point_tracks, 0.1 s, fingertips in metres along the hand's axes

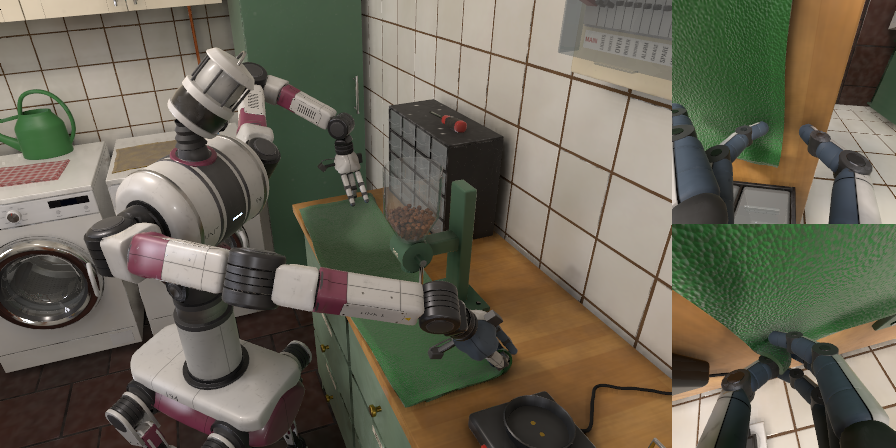R 328 257 991, 65 49 58, -20 -63 75, 0, tips 0 -4 145, 23 -7 142, 0 13 149, -23 -6 143. L 49 -102 1671, 14 88 44, -26 -40 88, 35, tips 0 27 145, 23 -102 130, 0 -26 147, -23 -103 129. Camera 1640, -6 -87 -49
0: (470.2, 330.6, 0.922)
1: (502.4, 356.8, 0.984)
2: (497.9, 348.5, 0.999)
3 thumb: (0.000, -0.004, 0.145)
4 index: (0.023, -0.007, 0.142)
5 middle: (0.000, 0.013, 0.149)
6 ring: (-0.023, -0.006, 0.143)
10: (345.0, 158.9, 1.618)
11: (347.4, 189.9, 1.695)
12: (352.2, 195.5, 1.647)
13 thumb: (0.000, 0.027, 0.145)
14 index: (0.023, -0.102, 0.130)
15 middle: (0.000, -0.026, 0.147)
16 ring: (-0.023, -0.103, 0.129)

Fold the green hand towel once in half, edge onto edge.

0: (470.3, 331.6, 0.923)
1: (502.5, 357.6, 0.985)
2: (498.0, 349.3, 1.000)
3 thumb: (0.000, 0.010, 0.138)
4 index: (0.023, -0.006, 0.143)
5 middle: (0.000, -0.002, 0.143)
6 ring: (-0.023, -0.005, 0.144)
10: (344.9, 160.1, 1.619)
11: (347.3, 191.0, 1.697)
12: (352.0, 196.7, 1.649)
14 index: (0.023, -0.103, 0.130)
15 middle: (0.000, -0.026, 0.146)
16 ring: (-0.023, -0.102, 0.129)
